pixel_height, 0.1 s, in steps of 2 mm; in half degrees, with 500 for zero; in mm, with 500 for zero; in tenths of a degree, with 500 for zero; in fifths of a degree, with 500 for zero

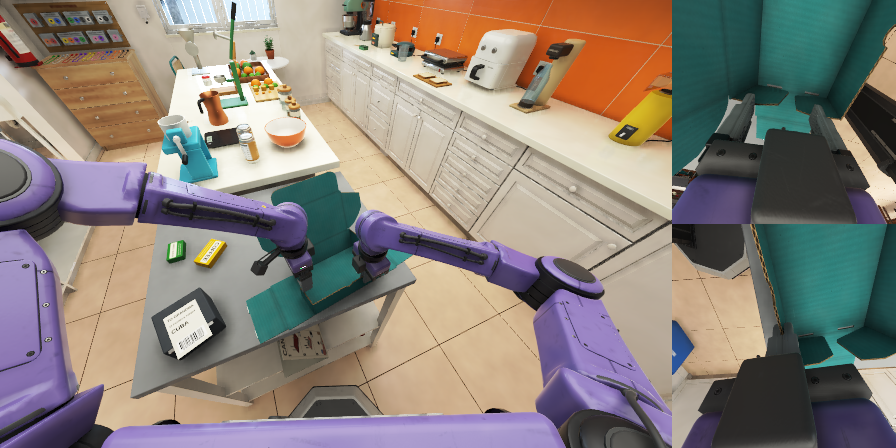R 87 576 310, 0 100 1, -49 -1 87, 3. L -100 548 303, -1 100 2, 52 2 -85, 80. Base. Head -2 49. Camera 1498, 0 75 66, 100 0 0

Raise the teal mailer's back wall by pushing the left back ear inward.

R365277455499503500498 L301279469498500499488 B500500500
